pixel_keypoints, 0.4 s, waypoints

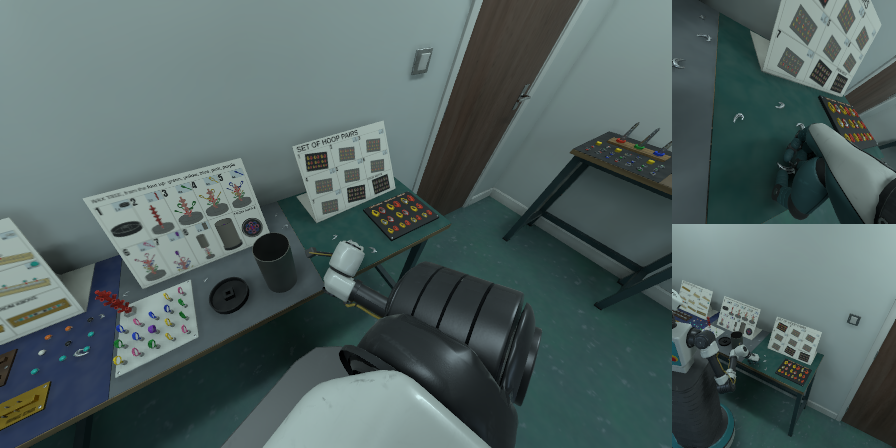R 30 140 779, 0 68 73, 16 -72 67, 4, tips 18 33 107, 18 61 108, 7 43 74, -10 41 66, -22 39 60. Base. Head -48 47. Camera 664, 0 -68 -74

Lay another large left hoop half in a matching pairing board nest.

R509528499507561505508556496t500505500i501495500m500500501r500500500l501500500 B500500500
